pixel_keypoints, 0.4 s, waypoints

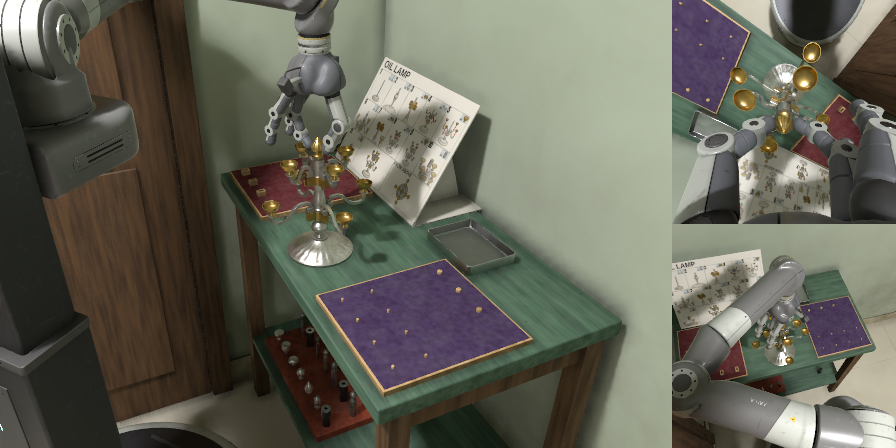R -35 -159 1171, 2 86 51, -81 -29 52, 23, tips 0 -24 176, 30 95 176, 0 22 178, -30 95 176. Base. Camera 712, -1 -86 -51

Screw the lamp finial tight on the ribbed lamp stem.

R479286500492381498470371502t500495500i500502499m500505500r500502499 B500500500
